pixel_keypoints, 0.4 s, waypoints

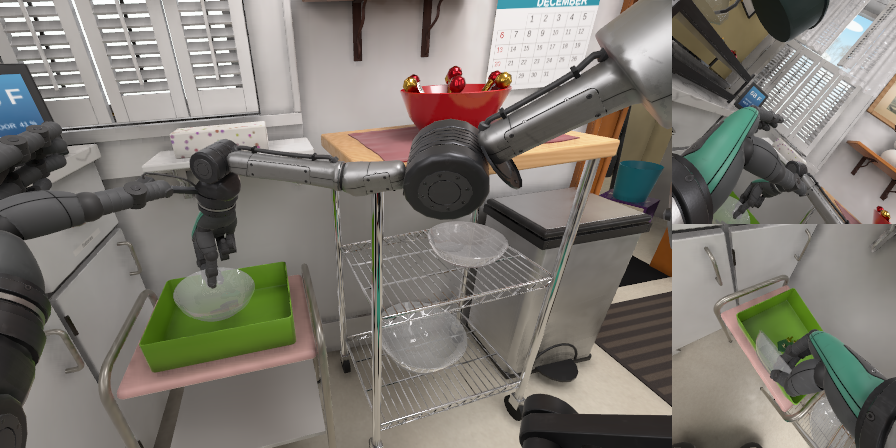R -220 100 576, 17 98 10, -58 2 82, 0, tips 23 39 124, 24 52 125, 7 47 123, -11 43 56, -22 41 51. L -210 -54 283, 33 -53 78, 90 43 -9, 96, tips 15 12 123, 21 -106 124, 4 -106 125, -13 -107 122, -28 -104 102. Camera 1063, -6 -89 -45

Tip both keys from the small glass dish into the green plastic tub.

R372475548383570521380570520t487535481i495481490m498493496r500500500l501500500 L112523498
